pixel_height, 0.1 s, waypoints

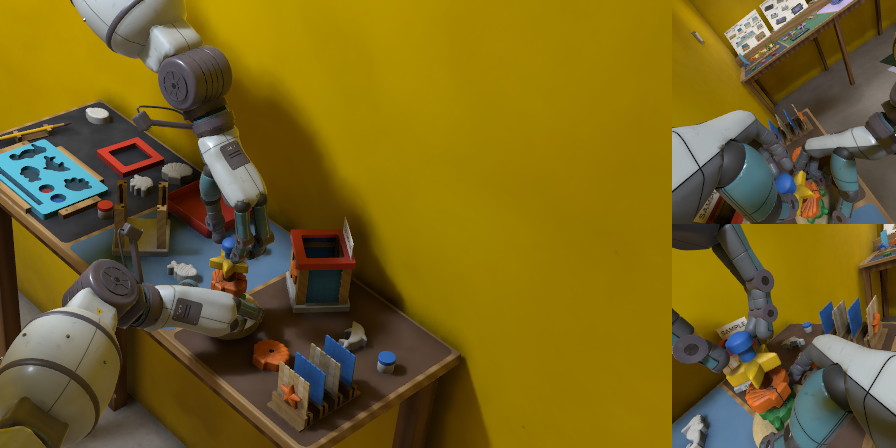R -59 1136 1354, 26 60 76, 94 1 -34, 49, tips 25 10 154, 23 105 155, 9 55 85. L -59 1015 1361, 1 100 1, -71 0 70, 32, tips 21 -32 153, 33 -84 155, 9 -84 154. Base. Camera 1166, 6 58 81, 100 -10 0

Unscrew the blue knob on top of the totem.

R226308024500499500485t494505500i499495500m500500500 L231241152500533501499t500500500i500500500m500500500 B500500500
